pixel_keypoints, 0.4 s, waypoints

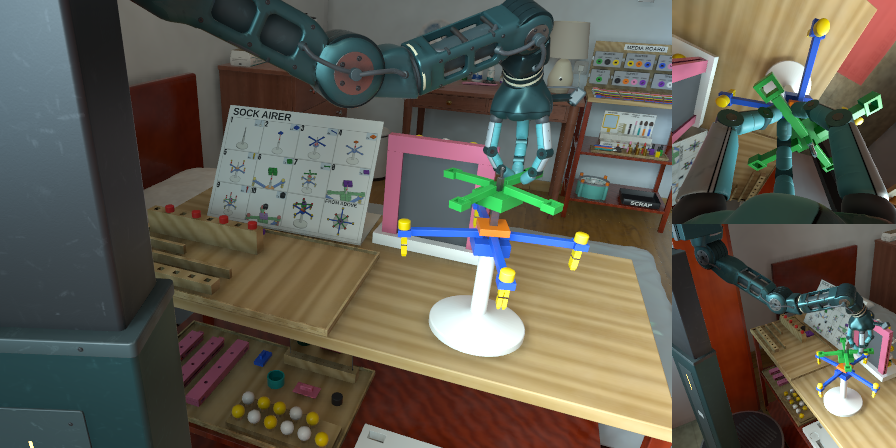R 302 -85 859, 5 94 35, -43 33 -84, 10, tips 0 -11 149, 16 9 152, -9 5 149. Base. Camera 1340, 3 -91 -42

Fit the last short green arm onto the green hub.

R683318502678423497677428507t500506497i484491492m509495495 B500500500
